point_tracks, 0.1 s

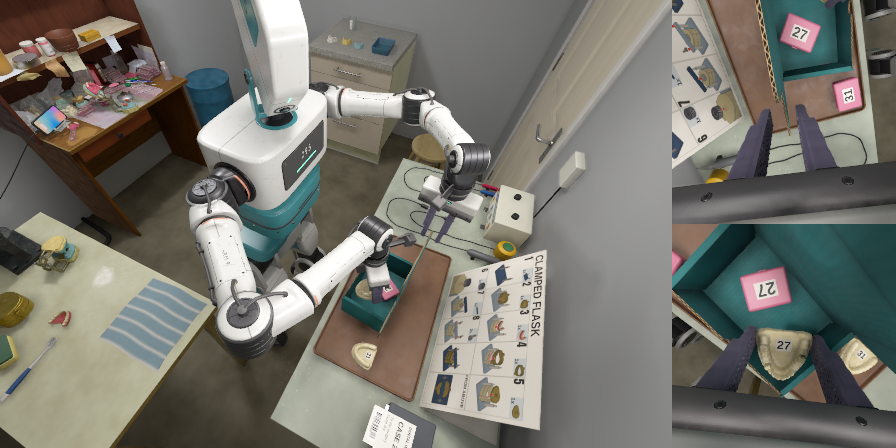R 104 174 830, 9 60 80, 12 79 -60, 68. L 258 27 803, -4 61 79, -84 -45 31, 29. Base. Camera 881, 3 -61 -79
0: (373.0, 264.5, 0.734)
1: (369.4, 271.6, 0.856)
2: (375.7, 300.5, 0.803)
10: (445.6, 203.5, 0.708)
11: (422.4, 228.8, 0.811)
12: (439.6, 237.2, 0.796)
base: (0.000, 0.000, 0.000)

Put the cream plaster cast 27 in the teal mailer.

0: (379.9, 264.8, 0.734)
1: (375.3, 272.4, 0.855)
2: (382.2, 299.9, 0.805)
10: (451.7, 202.7, 0.711)
11: (428.4, 228.5, 0.813)
12: (445.2, 236.2, 0.798)
base: (-0.012, 0.000, -0.019)
